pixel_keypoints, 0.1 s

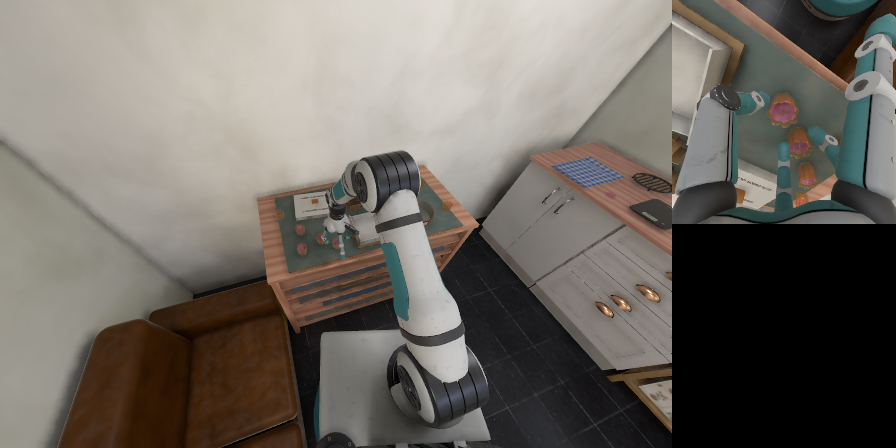R 4 60 1005, 0 63 77, -100 -7 5, 65, tips 0 -40 146, 110 -35 132, 24 33 147, -24 33 147, -110 -35 132. Base. Camera 899, 0 -64 -77

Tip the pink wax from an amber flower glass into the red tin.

R500495509508520509492519508t500508500i503499497m495493500r505493500l497499497 B500500500
